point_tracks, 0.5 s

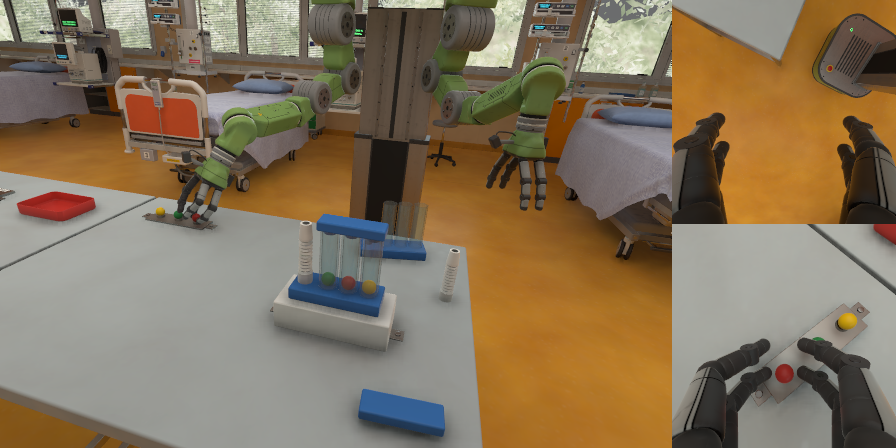R -368 -27 932, -49 87 2, -60 -36 71, 29, tips 18 -22 146, 18 23 146, -18 23 146, -18 -23 146. L 424 -73 880, -6 91 41, -13 -41 90, 126, tips 18 74 147, 18 -74 147, -18 -74 147, -18 74 147. Base. Camera 415, 5 -91 -41
0: (213.2, 171.3, 0.931)
1: (193.2, 215.7, 0.915)
2: (187.0, 209.2, 0.950)
3: (0.018, -0.022, 0.146)
4: (0.018, 0.023, 0.146)
5: (-0.018, 0.023, 0.146)
6: (-0.018, -0.023, 0.146)
10: (525.0, 142.3, 0.831)
11: (495.6, 182.9, 0.946)
12: (530.5, 203.5, 0.814)
13: (0.018, 0.074, 0.147)
14: (0.018, -0.074, 0.147)
15: (-0.018, -0.074, 0.147)
16: (-0.018, 0.074, 0.147)
base: (0.000, 0.000, 0.000)

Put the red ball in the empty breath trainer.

0: (213.2, 171.3, 0.930)
1: (192.2, 214.6, 0.921)
2: (188.0, 210.2, 0.944)
3: (0.018, -0.013, 0.146)
4: (0.018, 0.015, 0.146)
5: (-0.018, 0.015, 0.146)
6: (-0.018, -0.015, 0.146)
10: (525.0, 142.3, 0.831)
11: (495.5, 182.9, 0.946)
12: (530.4, 203.5, 0.814)
